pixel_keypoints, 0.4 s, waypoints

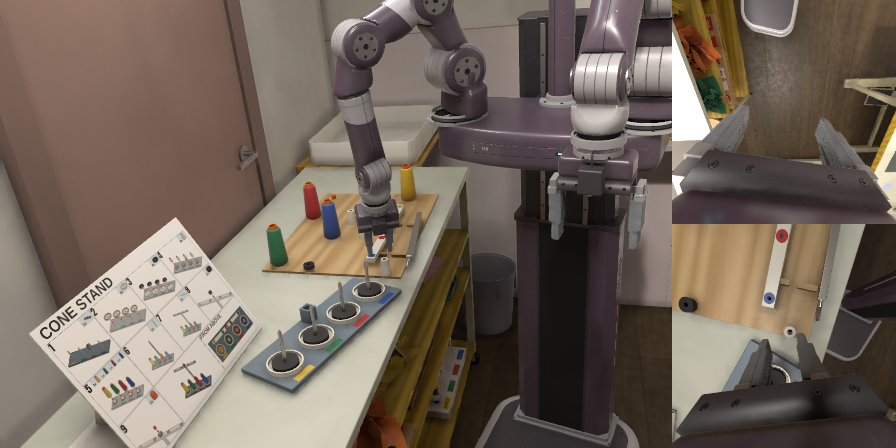R 103 52 1532, 10 73 68, 99 -15 1, 36. L 373 13 925, 14 90 42, 84 12 -53, 94. Base. Camera 795, -13 -90 -42

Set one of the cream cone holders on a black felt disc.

R543476511534532512557527512 L759395500799521500716505500 B500500500
